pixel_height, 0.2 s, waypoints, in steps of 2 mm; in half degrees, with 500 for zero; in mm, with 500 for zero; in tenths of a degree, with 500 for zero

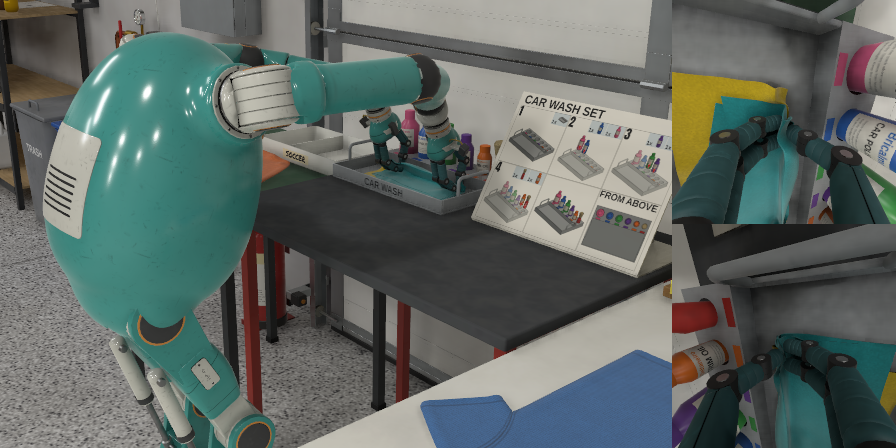R 279 635 2027, 33 91 25, -72 41 -56, 0, tips 0 -9 144, 12 7 145, -12 7 145. L 153 635 2188, 33 91 26, 72 -42 56, 1, tips 0 10 144, 12 -8 145, -12 -6 145. Base. Camera 1468, 0 34 94, 100 1 0

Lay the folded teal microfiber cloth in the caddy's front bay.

R455182416499500501500t500505498i500497499m500496499 L397163416499500501499t500494498i500502500m500504499 B500500500
